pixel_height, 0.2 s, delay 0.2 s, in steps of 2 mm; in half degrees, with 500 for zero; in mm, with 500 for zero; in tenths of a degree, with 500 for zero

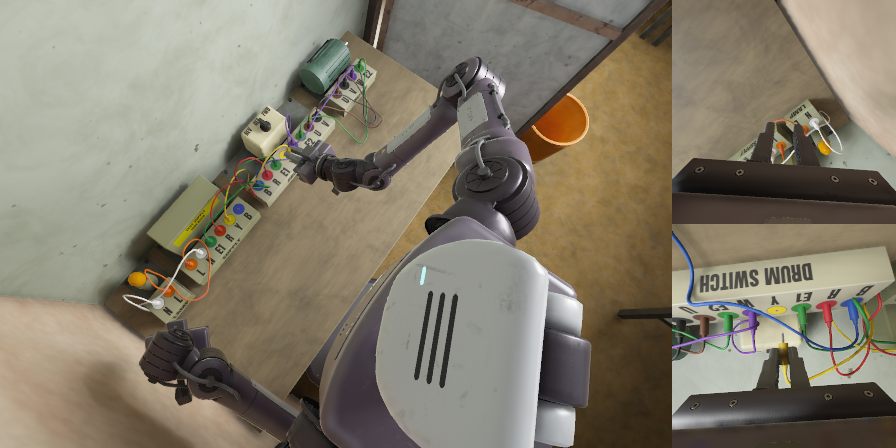R -79 991 461, -70 51 51, -60 -2 -80, 12. L -284 888 -25, -17 98 12, -97 -15 -17, 24. Base. Camera 1939, 4 97 25, 100 -5 0

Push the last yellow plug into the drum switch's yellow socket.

R284149459506499504489 L186335525 B500500500
